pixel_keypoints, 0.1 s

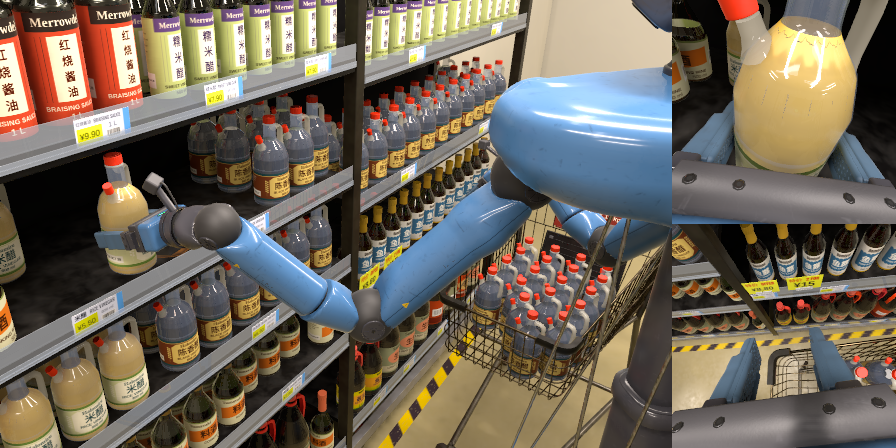R 374 -73 1666, -55 54 63, 50 -39 77, 52. L -382 9 1069, -86 2 51, 46 -40 79, 84. Camera 1769, 1 -89 -45

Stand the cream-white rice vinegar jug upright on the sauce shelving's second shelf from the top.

R664422500628467500637453500 L323496519295483514256514521
